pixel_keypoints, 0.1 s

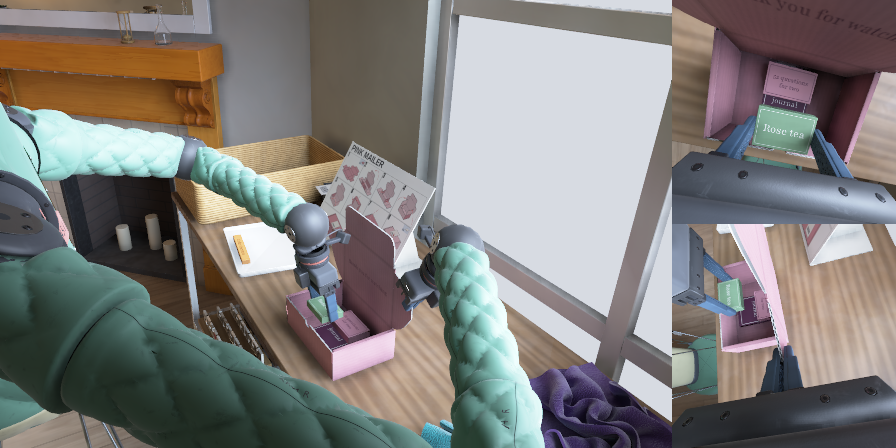R 147 156 1081, -27 54 80, 87 -22 44, 2. L -27 177 1193, 15 84 52, 48 39 -78, 74. Base. Camera 796, 0 -89 -45

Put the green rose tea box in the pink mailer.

R597573501569618502575614500 L478583519496664520478632515 B500500500
